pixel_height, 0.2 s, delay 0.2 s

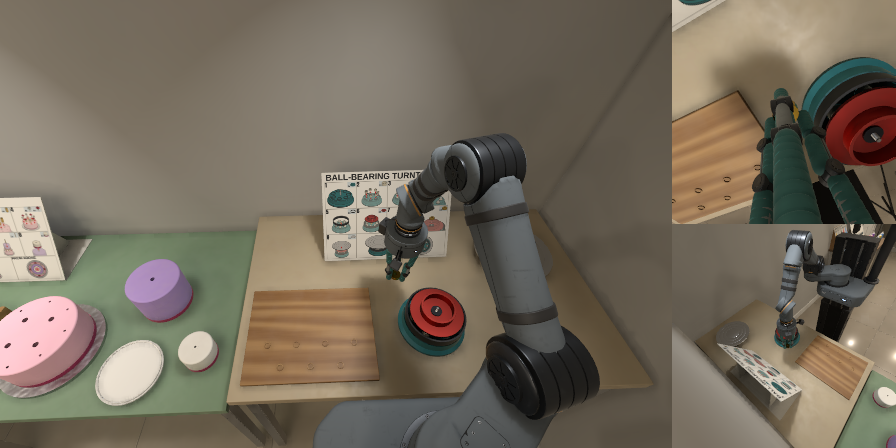R 174 764 517, 0 100 1, 94 0 34, 28. Base. Camera 877, 0 73 68, 100 0 0

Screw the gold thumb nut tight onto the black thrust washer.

R420286135499467500491 B500500500
